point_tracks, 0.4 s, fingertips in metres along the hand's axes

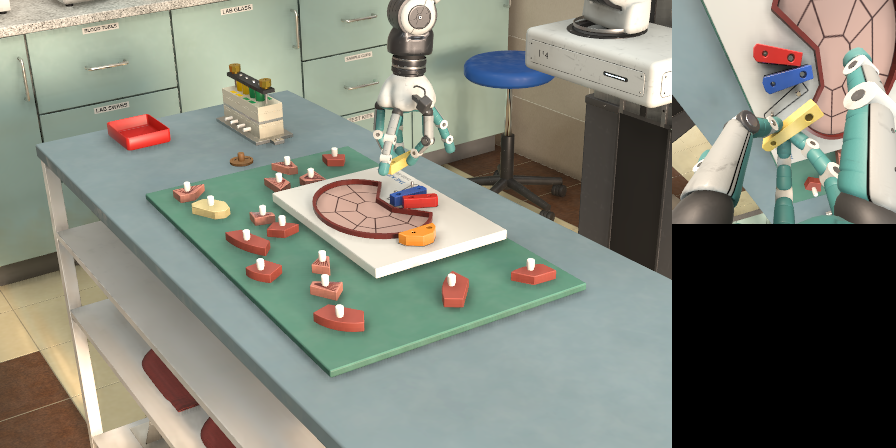R 120 -121 1811, -3 94 35, -76 -25 61, 15, tips 0 -16 146, 97 -31 141, 9 12 147, -9 12 146, -97 -32 141. Base. Camera 1586, -4 -91 -42
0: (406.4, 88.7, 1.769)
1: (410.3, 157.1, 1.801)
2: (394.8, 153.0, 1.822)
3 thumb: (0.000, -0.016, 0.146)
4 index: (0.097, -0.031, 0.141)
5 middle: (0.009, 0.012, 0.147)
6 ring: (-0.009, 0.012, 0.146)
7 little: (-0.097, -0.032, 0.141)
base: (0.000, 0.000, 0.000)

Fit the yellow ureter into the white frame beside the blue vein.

0: (410.0, 102.2, 1.767)
1: (410.9, 169.7, 1.801)
2: (401.8, 167.4, 1.813)
3 thumb: (0.000, -0.012, 0.144)
4 index: (0.095, -0.031, 0.142)
5 middle: (0.007, 0.007, 0.145)
6 ring: (-0.008, 0.010, 0.145)
7 little: (-0.095, -0.031, 0.142)
